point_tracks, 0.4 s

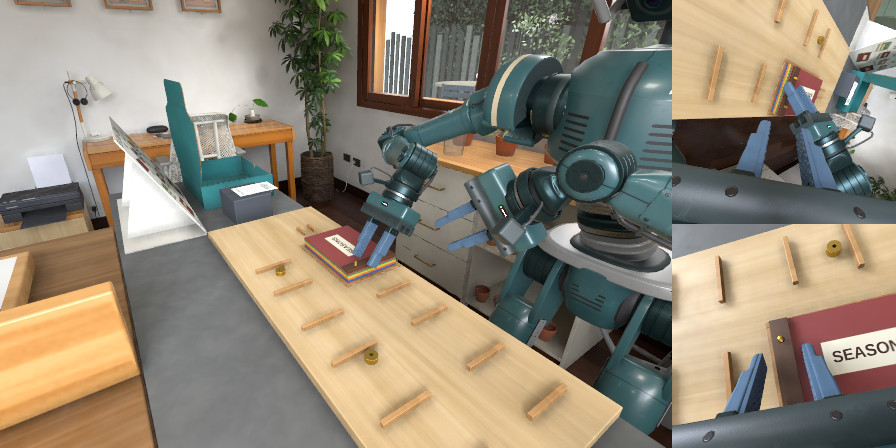R 60 63 713, -47 88 7, -54 -35 77, 40. L 178 13 558, -50 34 79, -44 -89 11, 30. Base. Camera 423, -1 -90 -43
0: (394.6, 201.2, 0.705)
1: (374.7, 261.2, 0.690)
2: (356.6, 248.6, 0.736)
10: (520.5, 201.5, 0.463)
11: (442.3, 217.2, 0.560)
12: (457.5, 246.1, 0.555)
base: (0.000, 0.000, 0.000)

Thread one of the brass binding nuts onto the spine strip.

0: (395.3, 194.5, 0.696)
1: (375.5, 255.2, 0.682)
2: (356.8, 242.9, 0.727)
10: (522.5, 202.2, 0.461)
11: (443.6, 217.8, 0.558)
12: (458.9, 246.8, 0.553)
